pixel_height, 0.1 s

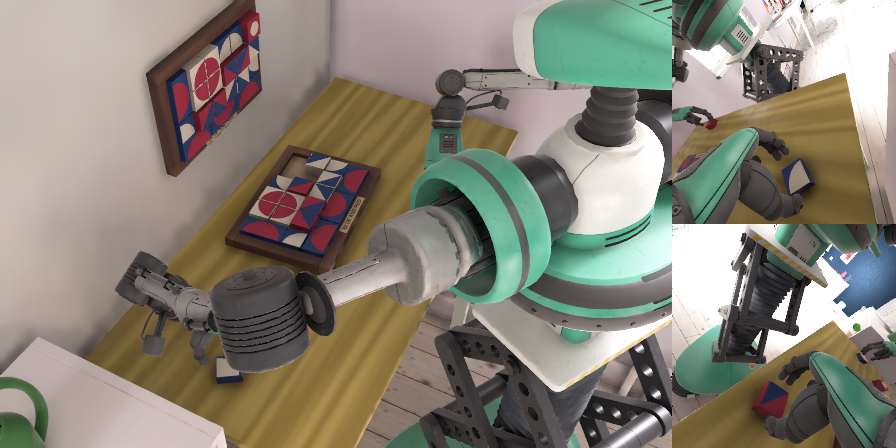R 237 996 1055, 0 100 0, -5 0 -100, 53, tips 15 13 125, 24 81 126, 6 81 125, -10 40 66, -22 39 60. L -168 998 665, 0 100 0, -99 0 -11, 57, tips 15 -11 125, 24 -82 125, 6 -83 126, -10 -40 66, -21 -39 60. Base. Camera 1045, 1 72 70, 100 -1 0

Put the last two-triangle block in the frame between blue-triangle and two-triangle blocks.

R446198036499501499491t500504500i500495500m500495500l500500500 L226356046500500500501t500501500i500500500r500500500l500500500 B500500500
